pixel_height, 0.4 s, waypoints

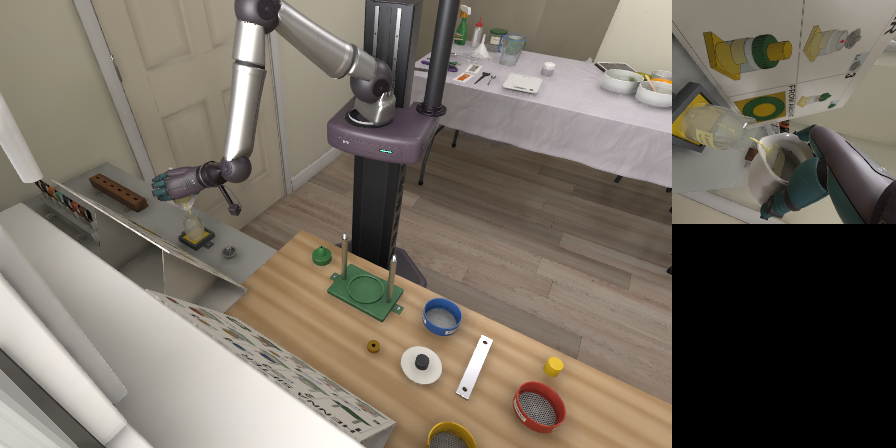R -438 632 867, -51 52 68, -81 -3 -58, 84, tips 15 -3 126, 21 97 127, 4 96 126, -12 93 122, -28 94 107. Base. Camera 771, 0 66 75, 100 0 0

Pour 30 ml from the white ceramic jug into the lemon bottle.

R177188143506500505485t499531501i500489502m500482500r500500500l500500500 B500500500
